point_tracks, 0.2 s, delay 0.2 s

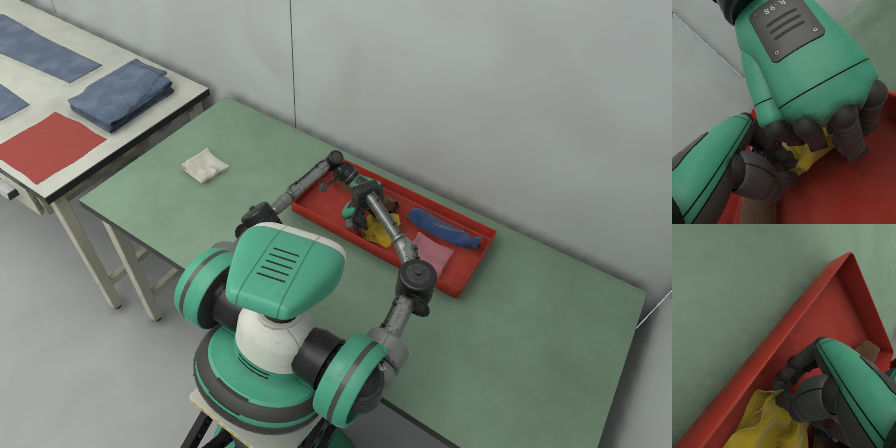R 85 13 1637, 44 57 69, -77 -16 62, 0, tips 10 40 124, 22 49 123, 8 54 127, -10 43 56, -22 42 51. L 132 -38 1680, 35 72 60, -77 -14 63, 0, tips 16 -34 125, 24 -46 124, 6 -47 124, -10 -43 56, -22 -41 51. Base. Camera 1274, 3 -65 -76
0: (345.5, 204.9, 1.554)
1: (364.0, 227.5, 1.631)
2: (359.1, 226.5, 1.643)
3: (0.010, 0.040, 0.124)
4: (0.022, 0.049, 0.123)
5: (0.008, 0.054, 0.127)
6: (-0.010, 0.043, 0.056)
7: (-0.022, 0.042, 0.051)
10: (363.2, 183.7, 1.608)
11: (372.4, 211.2, 1.686)
12: (377.4, 212.0, 1.674)
13: (0.016, -0.034, 0.125)
14: (0.024, -0.046, 0.124)
15: (0.006, -0.047, 0.124)
16: (-0.010, -0.043, 0.056)
17: (-0.022, -0.041, 0.051)
base: (0.000, 0.000, 0.000)

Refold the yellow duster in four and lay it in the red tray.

0: (345.6, 204.8, 1.554)
1: (366.0, 227.9, 1.626)
2: (357.3, 226.1, 1.648)
3: (0.015, 0.030, 0.124)
4: (0.023, 0.066, 0.125)
5: (0.006, 0.065, 0.125)
6: (-0.010, 0.042, 0.062)
7: (-0.022, 0.040, 0.056)
10: (363.6, 184.2, 1.610)
11: (371.0, 211.3, 1.692)
12: (379.4, 212.7, 1.670)
13: (0.015, -0.029, 0.124)
14: (0.024, -0.062, 0.125)
15: (0.007, -0.065, 0.125)
16: (-0.010, -0.040, 0.063)
17: (-0.021, -0.039, 0.057)
